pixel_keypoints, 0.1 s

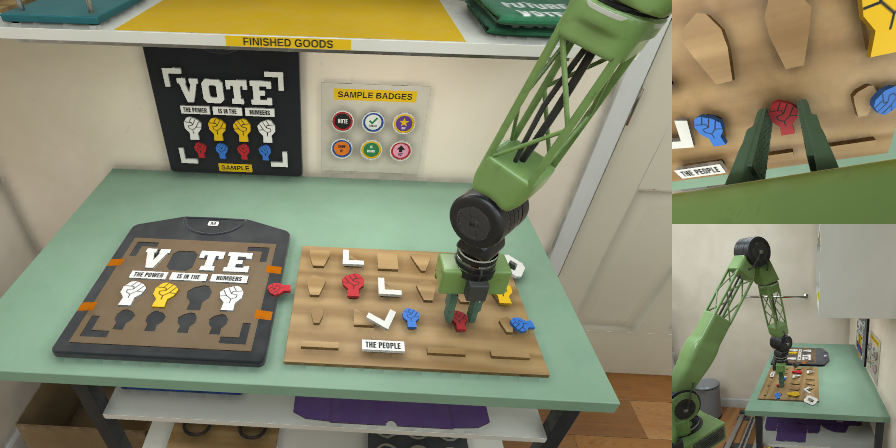R 224 173 822, -2 79 61, 100 2 1, 31. Base. Camera 648, 2 -80 -61

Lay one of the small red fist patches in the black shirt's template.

R634564495609636495634637495 B500500500
